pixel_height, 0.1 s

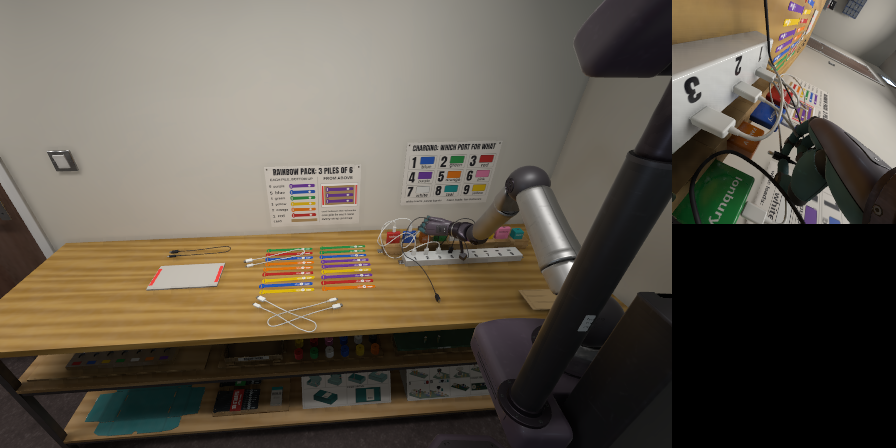R 384 696 1138, -10 26 96, -99 0 -11, 0, tips 18 36 106, 19 56 108, 7 46 62, -10 43 55, -22 42 51. Base. Camera 823, 0 52 85, 100 0 0

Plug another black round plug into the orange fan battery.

R425224127500500500500t501509496i501491495m500500500r500500500l501499501 B500500500
